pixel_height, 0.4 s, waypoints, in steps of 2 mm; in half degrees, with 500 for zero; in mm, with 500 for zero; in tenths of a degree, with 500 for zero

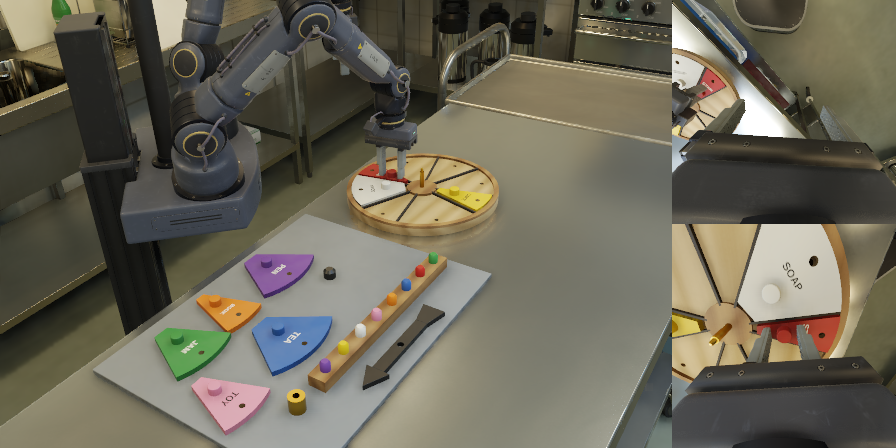R 85 776 1493, 0 100 0, -88 0 47, 36. L -23 588 1731, 0 100 0, -17 0 99, 110. Base. Camera 1666, -3 52 85, 100 6 0

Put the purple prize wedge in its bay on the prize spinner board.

R389161458500501500500 L339061539500500500500 B500500500
